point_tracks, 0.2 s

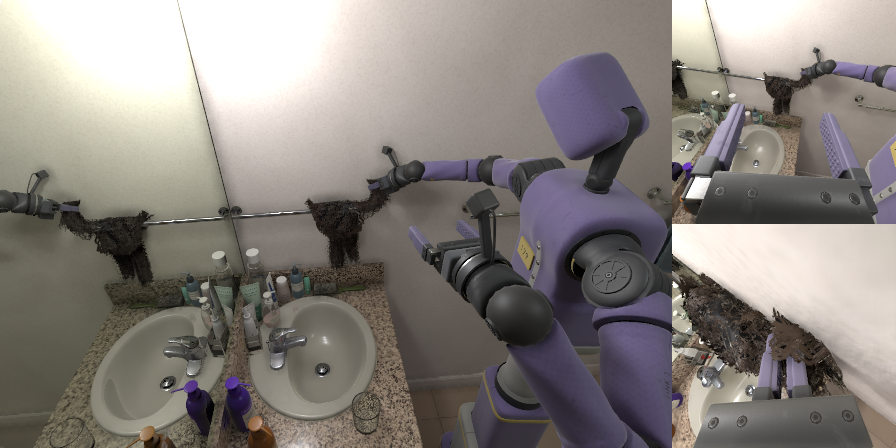R 126 -127 1258, -64 19 74, 69 -28 67, 5. L 153 11 546, -24 -49 84, 97 -11 21, 68. Camera 1923, -5 -82 -57
0: (399.3, 175.8, 1.169)
1: (369.8, 186.5, 1.249)
2: (374.3, 184.9, 1.266)
10: (486.0, 280.7, 0.445)
11: (465.3, 227.0, 0.555)
12: (411.0, 234.0, 0.536)

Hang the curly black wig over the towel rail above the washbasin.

0: (397.1, 175.4, 1.166)
1: (367.7, 185.8, 1.247)
2: (372.1, 184.3, 1.263)
10: (486.0, 280.9, 0.445)
11: (465.3, 227.1, 0.555)
12: (411.0, 234.1, 0.536)
